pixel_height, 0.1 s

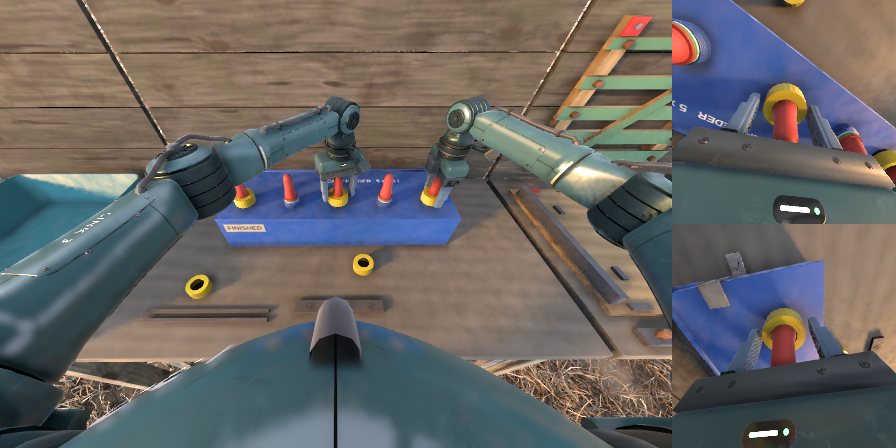R 267 399 472, -1 100 1, 5 1 -100, 65. L 7 398 472, -2 100 1, -94 -1 -35, 65. Base. Head 0 48. Camera 555, 0 74 67, 100 0 0

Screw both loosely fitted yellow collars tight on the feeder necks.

R432193156501445500501 L338193156501444499500 E500499
